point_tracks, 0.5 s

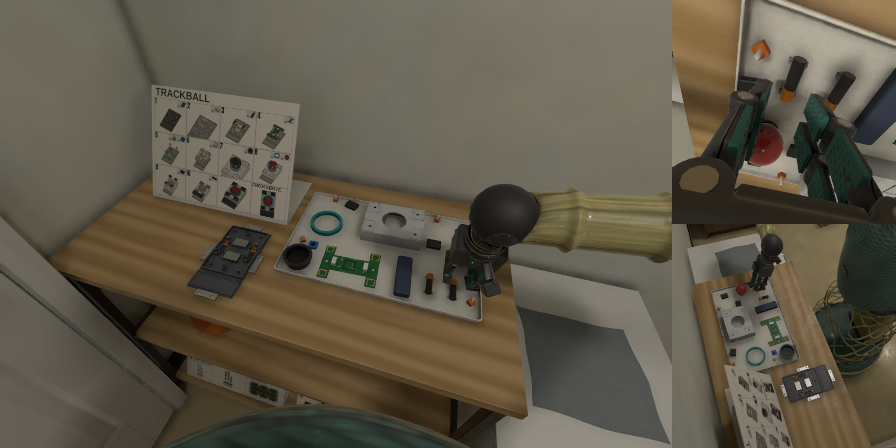R 255 98 633, 9 48 87, -96 -20 21, 34. Base. Camera 1376, 0 -71 -70
0: (477.4, 246.9, 0.529)
1: (473.3, 274.2, 0.628)
2: (445.8, 268.0, 0.639)
base: (0.000, 0.000, 0.000)

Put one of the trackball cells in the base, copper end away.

0: (472.4, 255.2, 0.545)
1: (466.8, 280.0, 0.645)
2: (445.0, 275.0, 0.655)
